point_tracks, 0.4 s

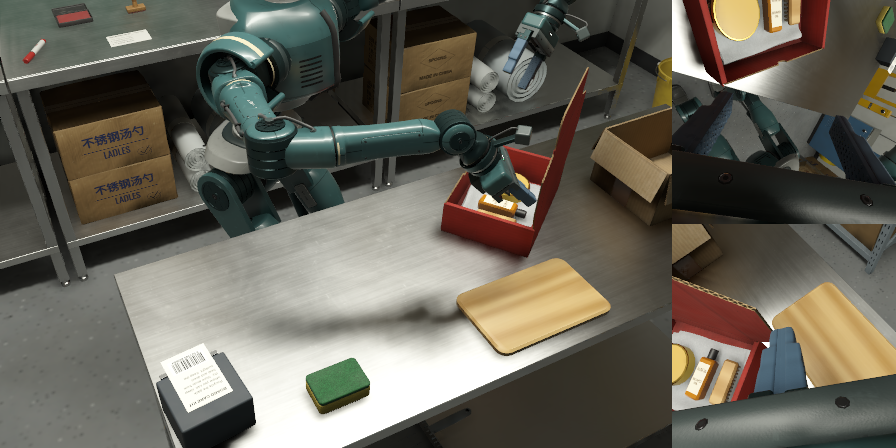R 345 -47 1259, 72 50 48, 3 66 -75, 0. L 393 -322 1517, -45 89 11, -53 -17 -83, 90. Base. Camera 994, 0 -76 -65
0: (485.7, 160.5, 1.201)
1: (525.4, 193.4, 1.266)
2: (528.1, 200.5, 1.251)
10: (542.8, 24.1, 1.504)
11: (507.8, 65.7, 1.472)
12: (524.0, 83.3, 1.563)
base: (0.000, 0.000, 0.000)

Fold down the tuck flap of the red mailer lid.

0: (488.9, 169.3, 1.190)
1: (531.1, 199.1, 1.254)
2: (534.3, 206.2, 1.239)
10: (553.3, 23.9, 1.494)
11: (534.5, 61.2, 1.425)
12: (522.8, 80.7, 1.534)
